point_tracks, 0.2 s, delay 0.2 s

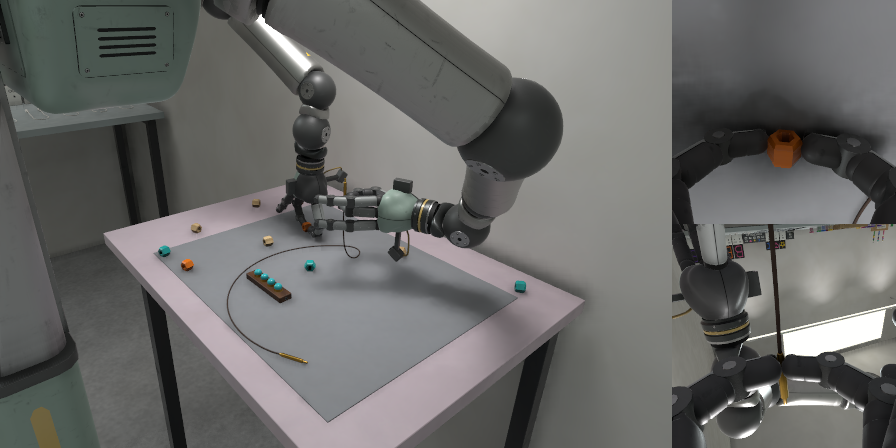R 14 -49 914, -87 -22 44, -50 36 -79, 0, tips 0 -11 129, 23 78 145, 0 6 131, -23 78 145. L -64 14 1099, -6 87 49, 51 45 -73, 19, tips 0 20 128, 23 -103 129, 0 -17 131, -23 -101 131. Base. Camera 487, 2 -90 -43
0: (402.2, 210.2, 0.861)
1: (345.3, 195.2, 0.922)
2: (340.1, 198.6, 0.906)
3: (0.000, -0.011, 0.129)
4: (0.023, 0.078, 0.145)
5: (0.000, 0.006, 0.131)
6: (-0.023, 0.078, 0.145)
10: (308.6, 180.6, 1.040)
11: (310.9, 233.1, 1.085)
12: (302.7, 225.1, 1.113)
13: (0.000, 0.020, 0.128)
14: (0.023, -0.103, 0.129)
15: (0.000, -0.017, 0.131)
16: (-0.023, -0.101, 0.131)
base: (0.000, 0.000, 0.000)

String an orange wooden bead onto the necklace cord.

0: (402.2, 209.9, 0.861)
1: (345.3, 195.0, 0.923)
2: (340.2, 198.4, 0.907)
3: (0.000, -0.006, 0.126)
5: (0.000, -0.002, 0.126)
10: (308.2, 180.3, 1.041)
11: (308.6, 231.0, 1.092)
12: (303.9, 226.4, 1.108)
13: (0.000, 0.016, 0.127)
14: (0.023, -0.095, 0.136)
15: (0.000, -0.008, 0.127)
16: (-0.023, -0.092, 0.138)
